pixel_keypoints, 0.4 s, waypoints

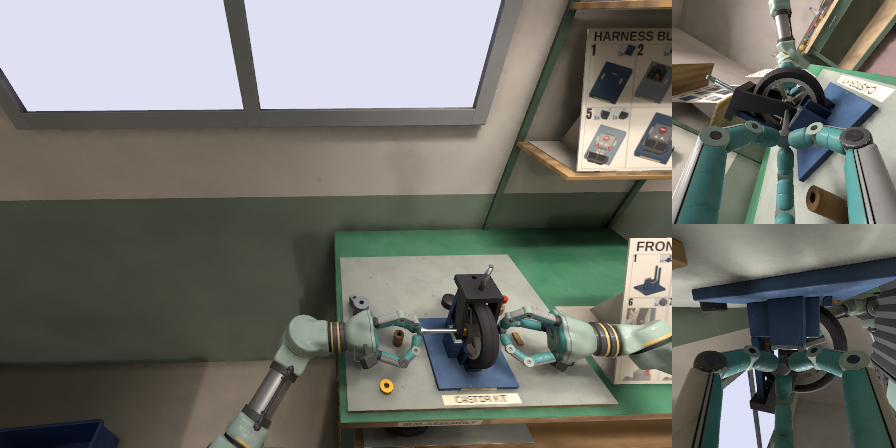R 334 215 581, -94 1 33, -33 3 -94, 14, tips 0 -15 132, 13 6 132, -13 7 132. L 168 216 576, 100 -7 2, 7 91 -40, 12, tips 0 14 132, 13 -6 133, -13 -5 133. Base. Camera 613, 0 -80 -60

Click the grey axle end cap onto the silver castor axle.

R733666500661653489662658511t500503499i496498498m505497496 L535664500594665504592649496t500488491i487511487m513508489 B500500500
